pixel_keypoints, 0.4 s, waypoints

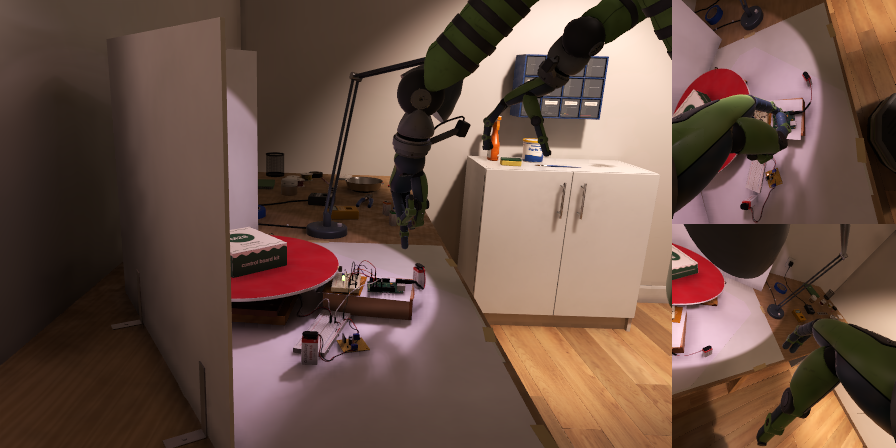R 392 -166 1215, -3 96 26, -69 -21 69, 118, tips 15 -28 141, 23 110 144, 6 110 144. L 143 24 989, 12 99 -12, 34 -15 -93, 0, tips 35 -91 108, 30 -119 144, 5 -30 68. Camera 454, 3 -96 -26

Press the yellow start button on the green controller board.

R684300500708390500650380500 L571415494584513493577515493t500500500i500500500m500500500
